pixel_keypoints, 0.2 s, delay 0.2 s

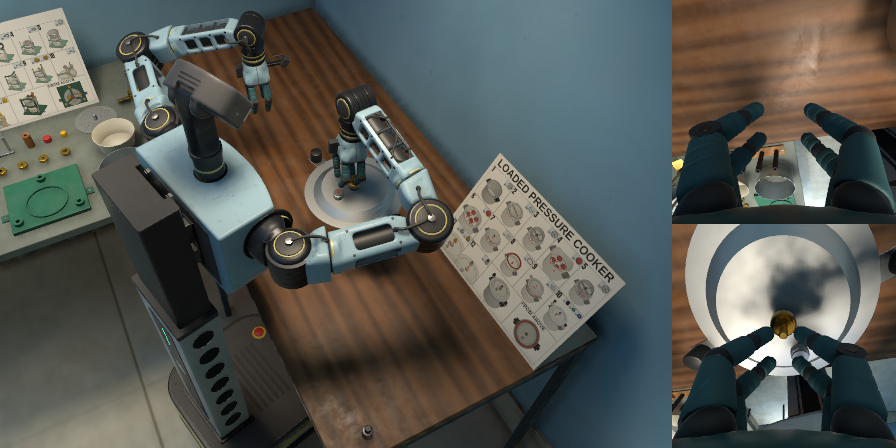R 27 -114 1423, -7 64 77, 27 75 -60, 19, tips 19 -17 131, 19 18 131, -19 17 131, -19 -17 131. L -208 -332 1603, 0 62 78, 28 75 -59, 39, tips 18 28 131, 19 -28 131, -19 -27 131, -19 27 131. Base. Camera 1282, 0 -62 -78

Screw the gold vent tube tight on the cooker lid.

R515372500509422498511434502t500506500i500493500m500493500r500507500 L418261500425327498421305501i500500500m500500500r500500500 B500500500
